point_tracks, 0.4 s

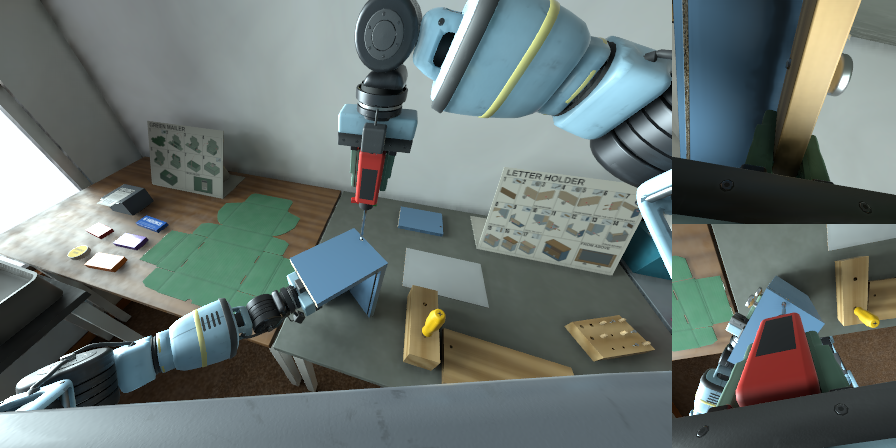R 61 -79 412, -1 70 71, 97 17 -16, 42. L -2 141 630, 85 -38 38, -53 -59 61, 16. Base. Head -3 45. Camera 1422, 0 -71 -70
0: (377.7, 110.7, 0.326)
1: (351.7, 177.5, 0.417)
2: (385.2, 182.3, 0.407)
10: (295.3, 294.6, 0.585)
11: (330.9, 268.7, 0.641)
12: (337.6, 278.0, 0.619)
base: (0.000, 0.000, 0.000)
head: (-0.052, 0.778)

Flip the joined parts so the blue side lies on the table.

0: (376.2, 118.7, 0.335)
1: (353.9, 183.1, 0.424)
2: (381.6, 187.1, 0.416)
10: (295.2, 294.3, 0.585)
11: (332.2, 270.4, 0.636)
12: (336.0, 275.5, 0.624)
